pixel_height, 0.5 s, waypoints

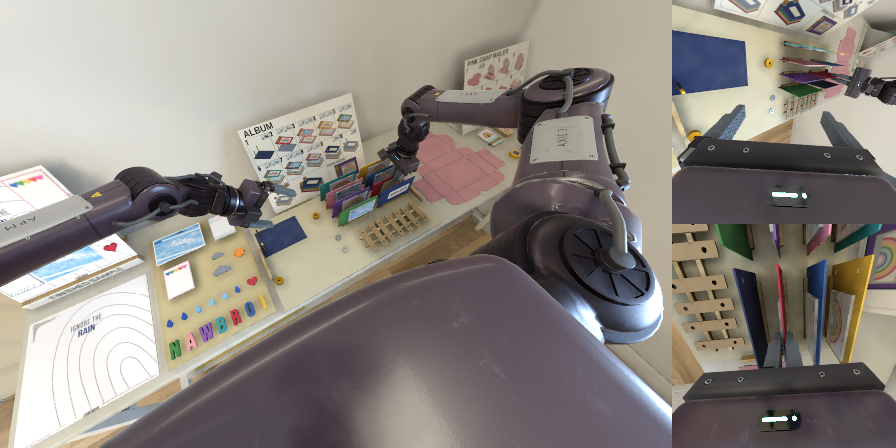R 213 603 573, -3 100 6, -50 -7 86, 5. L -152 492 352, 61 71 35, 61 -71 35, 110. Base. Head -31 58. Camera 699, 0 85 53, 100 0 0

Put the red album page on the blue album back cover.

R400154218495508501495 L278208207 B500500500
